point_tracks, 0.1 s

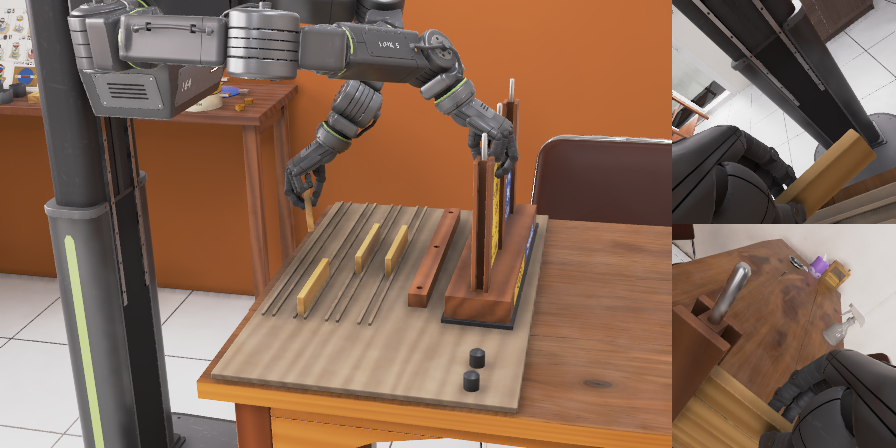R 242 -85 1483, 6 92 40, 95 7 -31, 12, tips 13 26 105, 21 51 106, 5 51 105, -8 36 47, -18 35 43. L -50 -41 1700, 7 93 37, 100 -7 1, 6, tips 13 -30 105, 20 -49 105, 5 -48 106, -9 -36 47, -18 -35 43. Base. Camera 1479, -3 -93 -38
0: (490.9, 93.3, 1.436)
1: (480.4, 167.5, 1.488)
2: (501.2, 168.6, 1.478)
3: (0.013, 0.026, 0.105)
4: (0.021, 0.051, 0.106)
5: (0.005, 0.051, 0.105)
6: (-0.008, 0.036, 0.047)
7: (-0.018, 0.035, 0.043)
10: (301.4, 135.3, 1.655)
11: (314.0, 199.5, 1.700)
12: (299.4, 200.6, 1.699)
13: (0.013, -0.030, 0.105)
14: (0.020, -0.049, 0.105)
15: (0.005, -0.048, 0.106)
16: (-0.009, -0.036, 0.047)
17: (-0.018, -0.035, 0.043)
base: (0.000, 0.000, 0.000)

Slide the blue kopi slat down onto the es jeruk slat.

0: (488.6, 75.4, 1.427)
1: (472.7, 150.6, 1.481)
2: (504.1, 151.9, 1.468)
3: (0.013, 0.018, 0.105)
4: (0.021, 0.061, 0.106)
5: (0.005, 0.060, 0.105)
6: (-0.008, 0.035, 0.050)
7: (-0.018, 0.034, 0.046)
10: (306.6, 125.3, 1.649)
11: (318.0, 189.6, 1.695)
12: (307.1, 191.4, 1.691)
13: (0.015, -0.047, 0.099)
14: (0.018, -0.041, 0.102)
15: (0.004, -0.040, 0.101)
